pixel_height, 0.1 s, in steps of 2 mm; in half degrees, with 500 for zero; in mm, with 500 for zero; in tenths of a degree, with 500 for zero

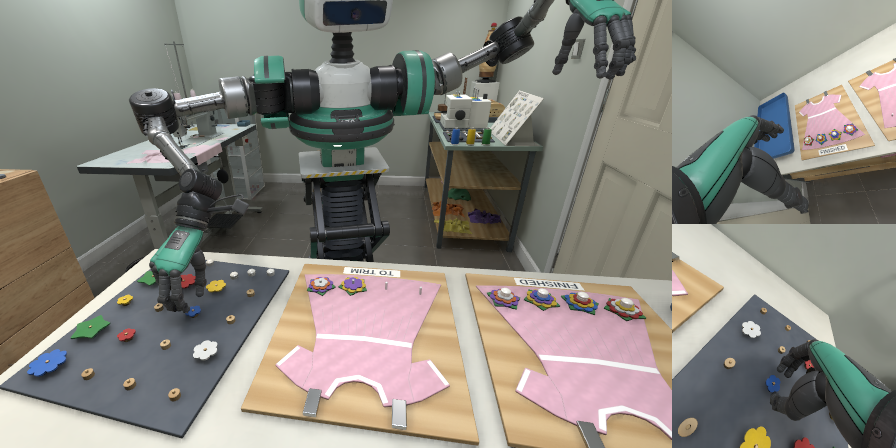R -297 417 520, -1 100 -4, -33 -4 -94, 33, tips 15 23 124, 23 71 125, 6 70 125, -10 41 66, -22 39 60. L 462 43 702, 0 100 0, -13 0 99, 96, tips 15 12 123, 21 -106 124, 4 -106 125, -13 -107 122, -28 -104 102. Base. Camera 1264, -1 45 89, 100 3 0

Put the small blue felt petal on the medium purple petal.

R191305416500500500501t500500500i500500500m500500500r500500499l500499500 L579069610 B500500500
